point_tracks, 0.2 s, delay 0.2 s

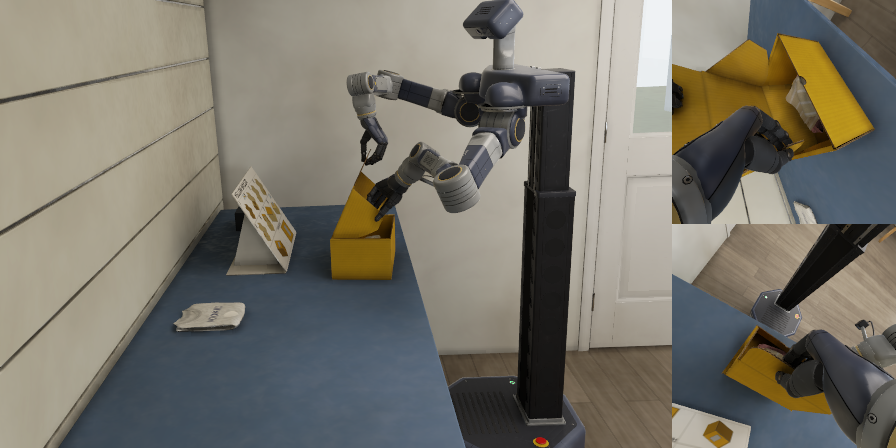R 94 -204 2044, -41 84 36, 90 43 3, 0, tips 15 42 123, 18 54 124, 4 55 124, -12 54 122, -28 54 109. L 123 -20 1934, -56 83 -4, 20 9 -98, 0, tips 15 -40 123, 21 -55 125, 4 -56 125, -12 -55 122, -27 -54 109. Base. Camera 728, -4 -96 -29
0: (381.2, 124.3, 2.001)
1: (361.8, 157.0, 2.043)
2: (367.6, 159.7, 2.044)
3: (0.015, 0.042, 0.123)
4: (0.018, 0.054, 0.124)
5: (0.004, 0.055, 0.124)
6: (-0.012, 0.054, 0.122)
7: (-0.028, 0.054, 0.109)
10: (398.5, 183.1, 1.939)
11: (377.1, 216.6, 1.924)
12: (375.3, 216.1, 1.944)
13: (0.015, -0.040, 0.123)
14: (0.021, -0.055, 0.125)
15: (0.004, -0.056, 0.125)
16: (-0.012, -0.055, 0.122)
17: (-0.027, -0.054, 0.109)
base: (0.000, 0.000, 0.000)

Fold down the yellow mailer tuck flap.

0: (387.7, 128.3, 2.001)
1: (363.4, 157.6, 2.043)
2: (368.6, 161.1, 2.044)
3: (0.020, 0.069, 0.108)
4: (0.020, 0.040, 0.117)
5: (0.005, 0.047, 0.120)
6: (-0.012, 0.049, 0.120)
7: (-0.027, 0.052, 0.108)
10: (398.5, 183.2, 1.939)
11: (377.1, 216.7, 1.924)
12: (375.3, 216.2, 1.943)
13: (0.016, -0.050, 0.120)
14: (0.021, -0.051, 0.124)
15: (0.004, -0.055, 0.124)
16: (-0.012, -0.054, 0.121)
